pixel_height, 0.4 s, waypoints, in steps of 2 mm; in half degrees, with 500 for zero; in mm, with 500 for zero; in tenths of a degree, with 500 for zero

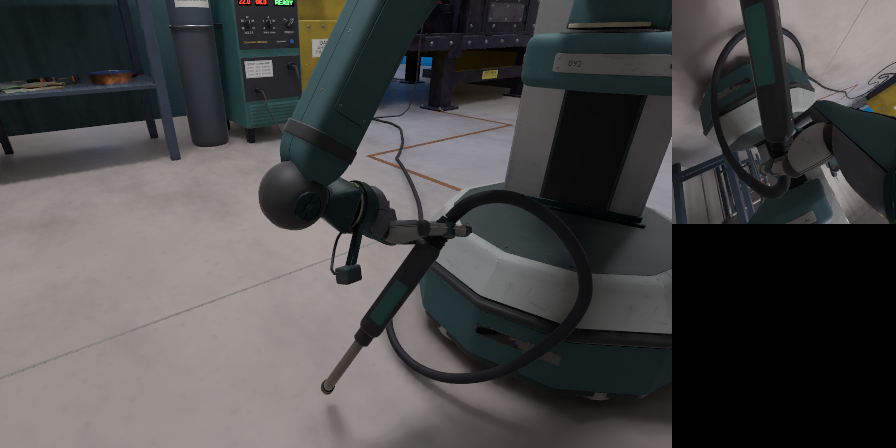R 155 246 464, 100 5 -2, -1 59 81, 14, tips 20 16 127, 21 44 116, 5 46 112. Base. Camera 610, -1 45 89, 100 2 0

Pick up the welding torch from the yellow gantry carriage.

R446237176497497488486t493512499i499489493m500493494 B500500500
